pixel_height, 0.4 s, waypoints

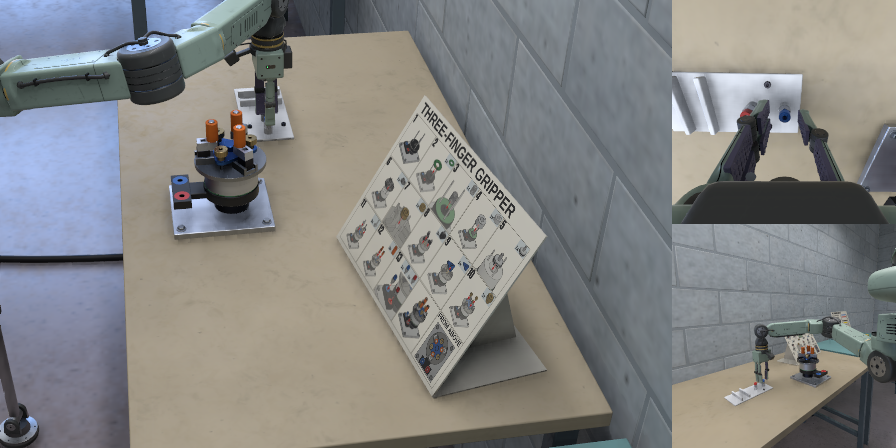R -109 1084 1909, 0 100 0, 19 0 -98, 36. Base. Camera 1139, 1 58 81, 100 -3 0

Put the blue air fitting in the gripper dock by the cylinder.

R267115044500500500500 B500500500
